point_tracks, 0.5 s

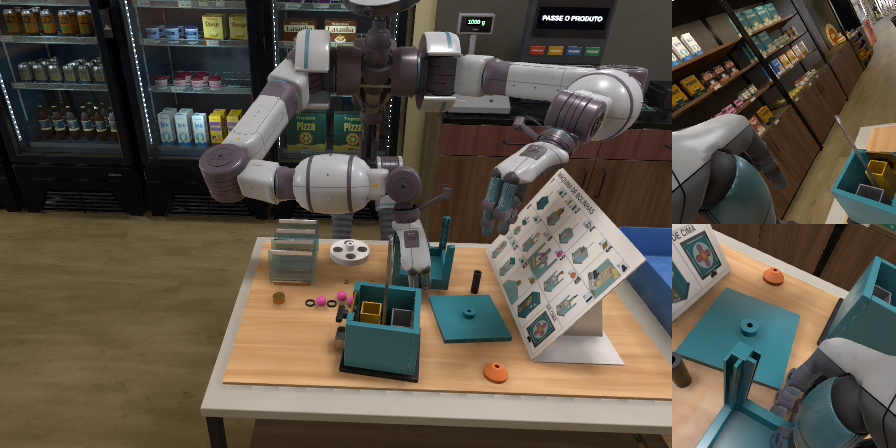R 209 140 1218, 17 67 72, -6 74 -67, 5, tips 21 45 153, 34 70 154, 7 70 154. L 296 4 901, -24 93 29, 69 -5 73, 24, tips 22 -28 153, 22 -88 154, 9 -55 92. Base. Camera 764, 1 -87 -50
0: (416.5, 248.9, 1.131)
1: (418.5, 275.4, 1.226)
2: (419.1, 283.4, 1.210)
3: (0.021, 0.045, 0.153)
4: (0.034, 0.070, 0.154)
5: (0.007, 0.070, 0.154)
10: (518.5, 162.2, 0.866)
11: (501.1, 224.4, 0.917)
12: (490.5, 225.6, 0.885)
13: (0.022, -0.028, 0.153)
14: (0.022, -0.088, 0.154)
15: (0.009, -0.055, 0.092)
base: (0.000, 0.000, 0.000)

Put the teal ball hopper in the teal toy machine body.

0: (418.4, 233.0, 1.109)
1: (420.3, 261.8, 1.203)
2: (420.8, 268.3, 1.189)
3: (0.026, 0.080, 0.137)
4: (0.031, 0.055, 0.148)
5: (0.007, 0.054, 0.145)
10: (518.4, 162.2, 0.866)
11: (501.0, 224.4, 0.917)
12: (490.5, 225.6, 0.885)
